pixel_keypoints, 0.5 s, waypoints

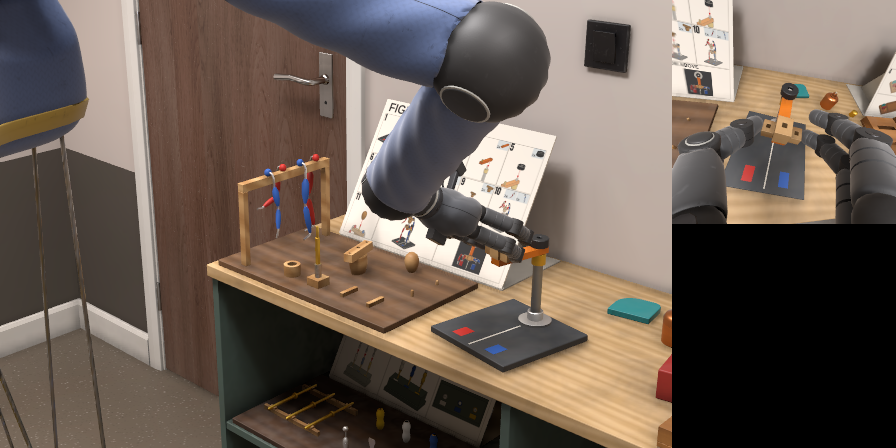R 263 32 1746, 69 37 62, 63 10 -77, 54, tips 0 -39 177, 15 42 178, -15 33 178. Base. Camera 825, -1 -94 -35

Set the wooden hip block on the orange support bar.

R612486502642522503679532499t500495500i500501500m500503499 B500500500
